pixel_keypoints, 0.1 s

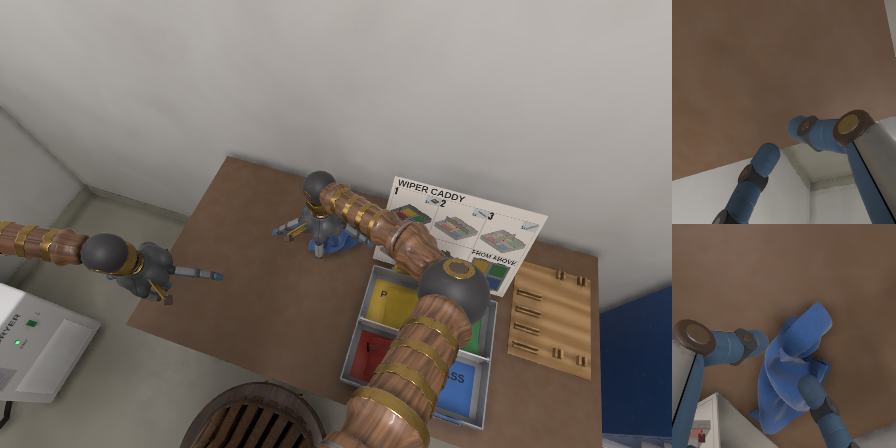R -39 50 1098, 0 48 87, 13 -87 48, 46, tips 0 -33 179, 146 0 158, 0 33 179, -144 0 159. L -464 147 980, -1 31 95, -1 95 -31, 18, tips 0 19 179, 146 0 157, 0 -19 179, -146 0 157. Base. Camera 1090, 0 -48 -88

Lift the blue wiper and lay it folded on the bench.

R482491522480534519487504521t500500500i500500500m500500500r498500498 L310565500331590499333566501i500500500m500500500r501500500 B500500500
